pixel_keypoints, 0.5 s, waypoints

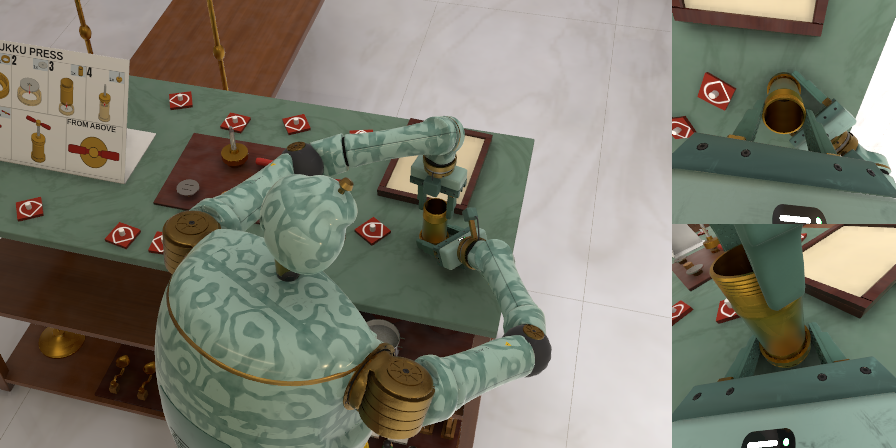R 223 28 2005, -50 -23 83, 82 -44 37, 67. L 218 -35 1941, 3 68 73, 88 32 -34, 54. Base. Camera 1507, -3 -68 -73

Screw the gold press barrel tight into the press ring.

R630537500584529501610507499 L601415500600491495597458506 B500500500
